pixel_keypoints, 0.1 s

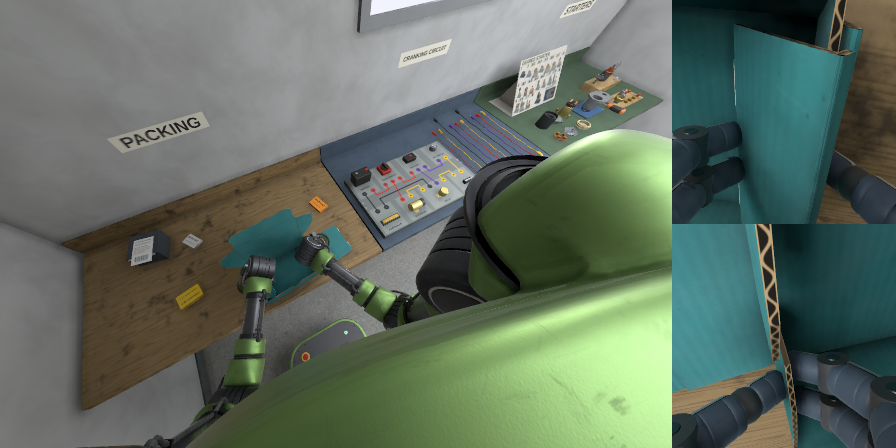R -115 92 941, -39 15 91, -82 39 -42, 0, tips 0 -5 141, 12 8 144, -12 9 144. L -293 240 882, -2 31 95, -84 51 -18, 39, tips 0 25 144, 12 -32 146, -12 -29 146. Base. Camera 920, 0 -50 -87

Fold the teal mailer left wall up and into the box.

R481528503474530503470533503t500518490i500480488m500479489 L415588508420596507430587505t500500500i500506500m500504500 B500500500
